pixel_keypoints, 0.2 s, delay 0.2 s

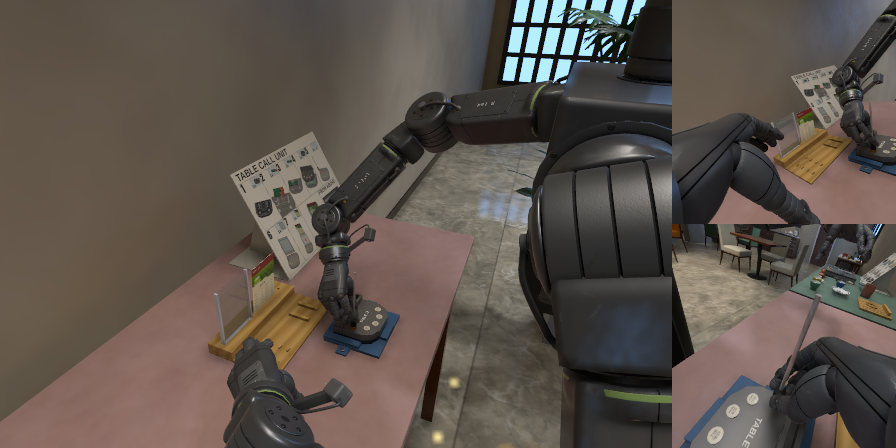R 36 188 854, 41 87 28, -37 44 -82, 4, tips 12 31 104, 20 46 105, 2 49 105, -8 34 52, -17 33 47. L -72 204 570, 22 42 88, 59 66 -46, 81, tips 13 10 103, 18 -89 104, 3 -89 105, -11 -90 102, -24 -88 86. Base. Camera 630, 0 -88 -47

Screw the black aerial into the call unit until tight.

R500554524519633497514639508t506531483i496484491m502482490r500500497l500500498 L412704501 B500500500
